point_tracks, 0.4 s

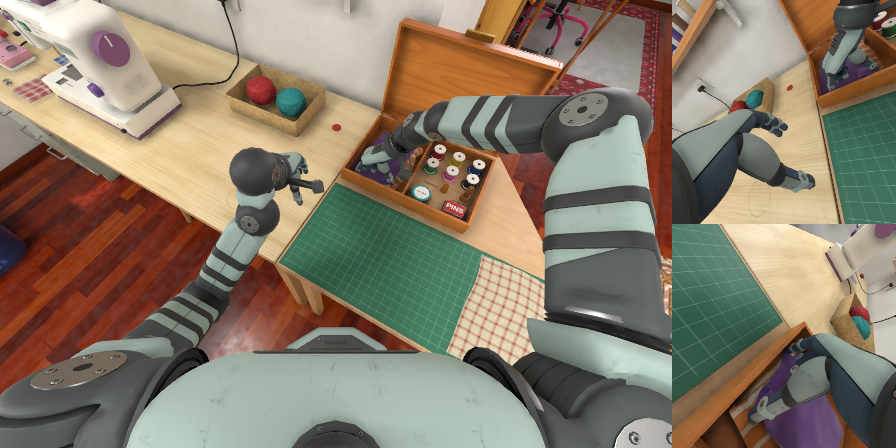R 102 -125 735, 13 51 85, -91 -28 30, 60, tips 13 -11 103, 13 87 104, 6 37 62, -9 34 55. L -77 -86 597, 16 44 88, -2 89 -45, 68, tips 12 1 105, 20 -80 105, 6 -79 105, -9 -33 56. Base. Head 0 62. Camera 1366, 0 -47 -89
0: (372.4, 143.3, 0.633)
1: (387.2, 180.3, 0.723)
2: (358.8, 173.5, 0.747)
3: (0.013, -0.011, 0.103)
4: (0.013, 0.087, 0.104)
5: (0.006, 0.037, 0.062)
6: (-0.009, 0.034, 0.055)
10: (281.7, 146.0, 0.492)
11: (298.3, 201.1, 0.578)
12: (301.3, 167.8, 0.617)
13: (0.012, 0.001, 0.105)
14: (0.020, -0.080, 0.105)
15: (0.006, -0.079, 0.105)
16: (-0.009, -0.033, 0.056)
base: (0.000, 0.000, 0.000)
head: (-0.001, 1.084)

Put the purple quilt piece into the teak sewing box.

0: (372.4, 143.3, 0.633)
1: (386.3, 180.1, 0.724)
2: (359.7, 173.7, 0.747)
4: (0.013, 0.077, 0.106)
5: (0.006, 0.036, 0.063)
10: (281.8, 146.0, 0.492)
11: (298.3, 201.0, 0.578)
12: (301.3, 167.9, 0.617)
16: (-0.009, -0.033, 0.055)
